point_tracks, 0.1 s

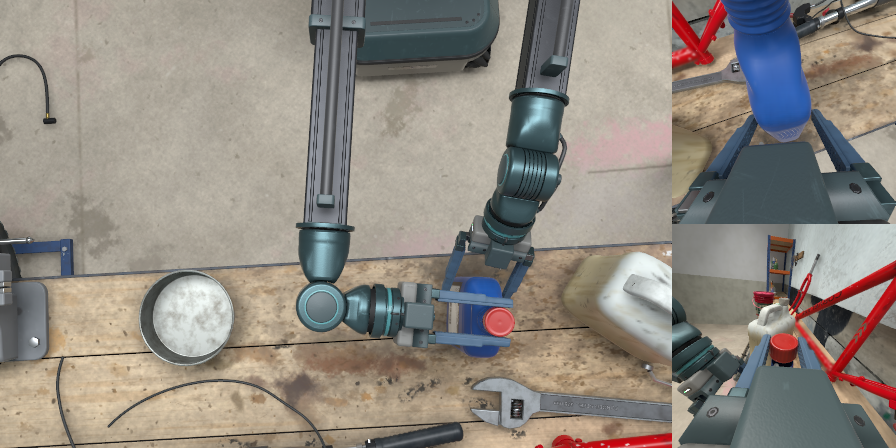R 216 128 877, 99 10 6, -9 99 -8, 39. L 217 105 1038, -14 71 69, -98 -21 2, 80. Camera 1135, 0 -8 -100
0: (409.8, 313.0, 0.869)
1: (501.9, 298.7, 0.879)
2: (498.6, 343.6, 0.874)
10: (498.6, 236.5, 0.955)
11: (443.3, 283.9, 1.039)
12: (506.6, 297.6, 1.036)

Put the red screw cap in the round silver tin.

0: (406.6, 311.7, 0.870)
1: (497.6, 313.7, 0.878)
2: (496.2, 329.2, 0.876)
10: (498.8, 235.2, 0.956)
11: (443.5, 282.6, 1.039)
12: (506.9, 296.4, 1.037)
